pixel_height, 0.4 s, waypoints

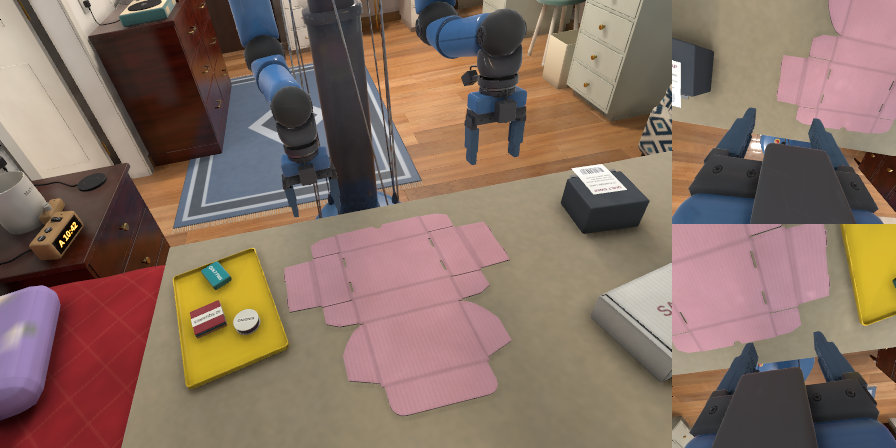R -124 569 704, 4 99 -10, -99 2 -14, 81. L 247 497 718, -1 99 -17, -99 -3 -16, 77. Base. Camera 716, -9 66 74, 99 14 0

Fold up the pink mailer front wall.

R291213191487498496489 L493170213486498500493 B500500500
